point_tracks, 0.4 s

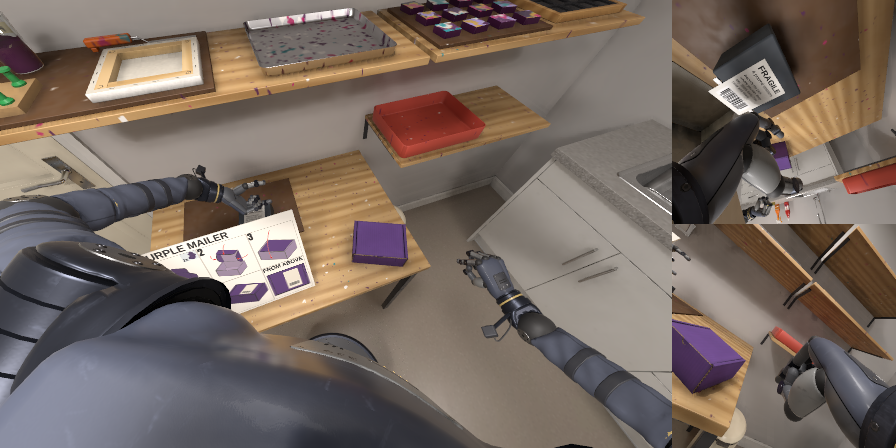R 372 111 676, -24 -19 95, -24 -94 -25, 0, tips 22 43 81, 18 46 124, 6 43 74, -10 40 66, -22 39 60. L -243 -106 779, 93 -30 22, -3 -64 -77, 47, tips 15 -5 124, 15 -90 125, 6 -43 74, -10 -40 67, -22 -39 60. Base. Head 22 58. Camera 795, 0 -53 -85
0: (497.0, 277.0, 0.562)
1: (460.4, 263.3, 0.679)
2: (459.7, 257.2, 0.674)
3: (0.022, 0.043, 0.081)
4: (0.018, 0.046, 0.124)
5: (0.006, 0.043, 0.074)
6: (-0.010, 0.040, 0.066)
7: (-0.022, 0.039, 0.060)
10: (227.9, 201.7, 0.752)
11: (261.5, 184.4, 0.753)
12: (266.6, 199.0, 0.804)
13: (0.015, -0.005, 0.124)
14: (0.015, -0.090, 0.125)
15: (0.006, -0.043, 0.074)
16: (-0.010, -0.040, 0.067)
17: (-0.022, -0.039, 0.060)
base: (0.000, 0.000, 0.000)
head: (0.383, 1.014)

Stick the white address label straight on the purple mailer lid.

0: (496.9, 276.9, 0.562)
1: (460.3, 263.2, 0.679)
2: (459.6, 257.1, 0.674)
3: (0.022, 0.045, 0.081)
4: (0.017, 0.049, 0.124)
5: (0.006, 0.043, 0.075)
10: (200.5, 202.8, 0.753)
11: (236.7, 190.7, 0.770)
12: (240.0, 199.6, 0.799)
13: (0.015, -0.024, 0.124)
14: (0.015, -0.070, 0.125)
16: (-0.010, -0.040, 0.066)
17: (-0.021, -0.039, 0.060)
